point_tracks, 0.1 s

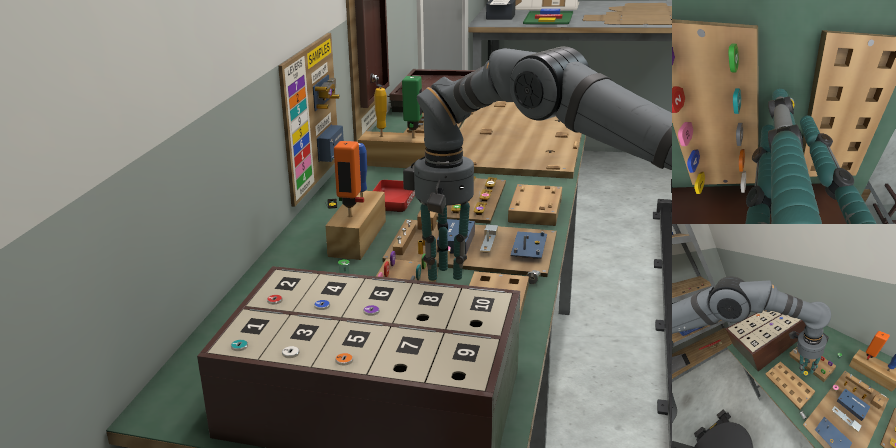R 193 79 1483, 5 92 38, 88 -22 41, 35. Base. Camera 755, -6 -91 -41
0: (443.1, 204.7, 1.437)
1: (430.6, 271.5, 1.471)
2: (456.1, 264.1, 1.494)
base: (0.000, 0.000, 0.000)

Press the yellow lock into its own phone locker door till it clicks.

0: (443.3, 211.8, 1.439)
1: (430.5, 277.4, 1.478)
2: (456.4, 269.6, 1.499)
